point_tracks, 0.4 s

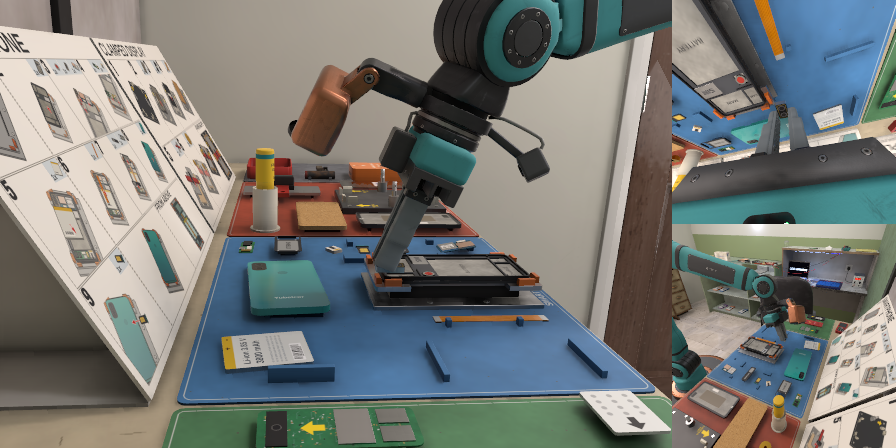R 50 28 569, -40 88 25, 0 27 -96, 13. Camera 240, 3 -96 -26
0: (441.5, 138.3, 0.540)
1: (385.6, 246.8, 0.585)
2: (388.5, 257.6, 0.553)

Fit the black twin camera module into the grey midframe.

0: (450.1, 147.6, 0.582)
1: (396.2, 249.5, 0.622)
2: (401.9, 258.8, 0.593)
